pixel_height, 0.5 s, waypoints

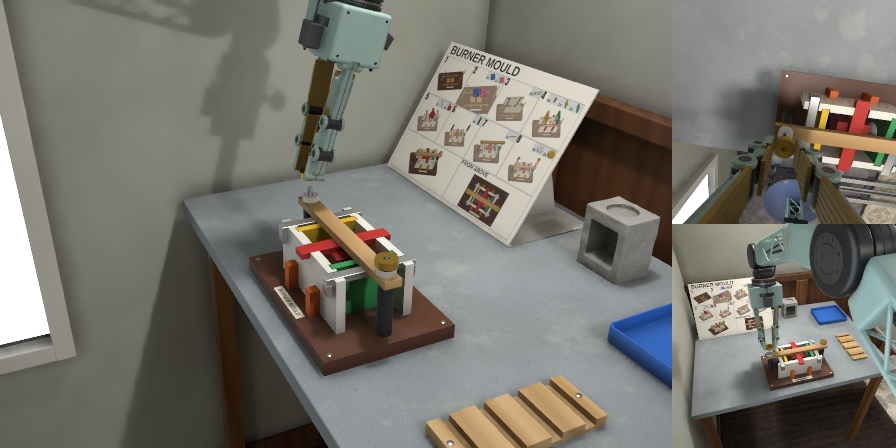R -36 387 984, -24 96 -10, 42 1 -91, 30. Base. Camera 571, 0 45 89, 100 0 0

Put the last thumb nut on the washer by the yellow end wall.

R311163179499500499488
